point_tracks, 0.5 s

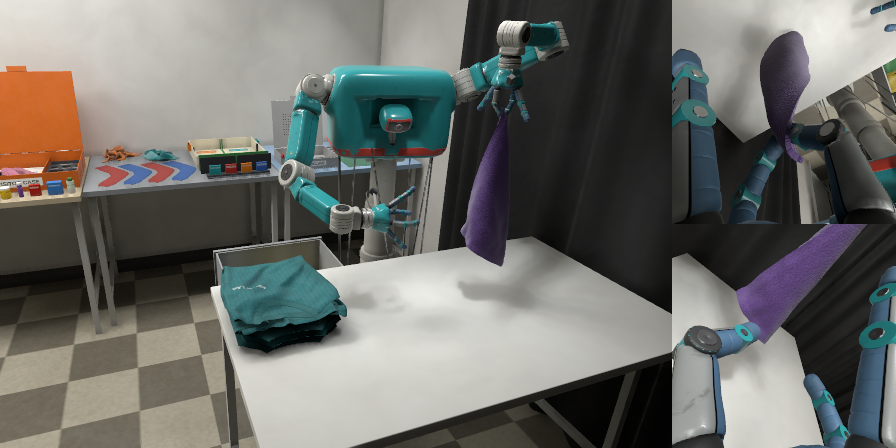R 225 -19 1473, 98 -2 20, 19 38 -90, 56, tips 0 -35 123, 90 0 114, 0 35 123, -96 0 108. L 477 -315 1417, -1 91 40, -84 21 -50, 0, tips 0 7 120, 83 0 119, 0 -7 121, -85 0 117. Base. Camera 1615, 3 -92 -39
0: (371.8, 217.4, 1.449)
1: (406.6, 212.0, 1.507)
2: (415.0, 221.4, 1.439)
3: (0.000, -0.035, 0.123)
4: (0.090, 0.000, 0.114)
5: (0.000, 0.035, 0.123)
6: (-0.096, 0.000, 0.108)
10: (507.8, 69.5, 1.368)
11: (499.2, 113.4, 1.412)
12: (503.9, 112.7, 1.422)
13: (0.000, 0.007, 0.120)
14: (0.083, 0.000, 0.119)
15: (0.000, -0.007, 0.121)
16: (-0.085, 0.000, 0.117)
base: (0.000, 0.000, 0.000)

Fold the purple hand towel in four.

0: (371.9, 217.4, 1.449)
1: (406.6, 211.9, 1.508)
2: (415.1, 221.4, 1.439)
3: (0.000, -0.034, 0.123)
4: (0.093, 0.000, 0.111)
5: (0.000, 0.034, 0.123)
6: (-0.096, 0.000, 0.109)
10: (508.0, 71.2, 1.363)
11: (493.4, 112.7, 1.427)
12: (498.2, 111.7, 1.437)
13: (0.000, -0.010, 0.108)
14: (0.085, 0.000, 0.117)
15: (0.000, 0.020, 0.098)
16: (-0.086, 0.000, 0.117)
